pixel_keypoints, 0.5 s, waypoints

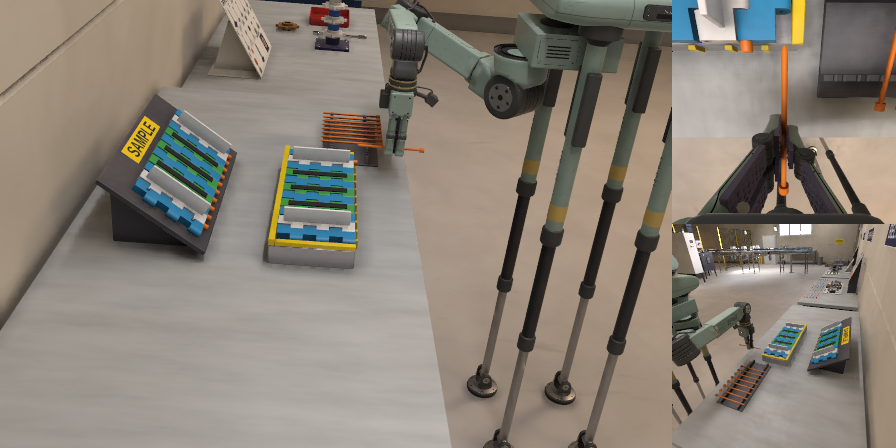R 137 -179 1842, -8 88 48, 2 -48 88, 4. Base. Camera 769, 7 -88 -47

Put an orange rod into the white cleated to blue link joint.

R567340467561416469561412466 B500500500
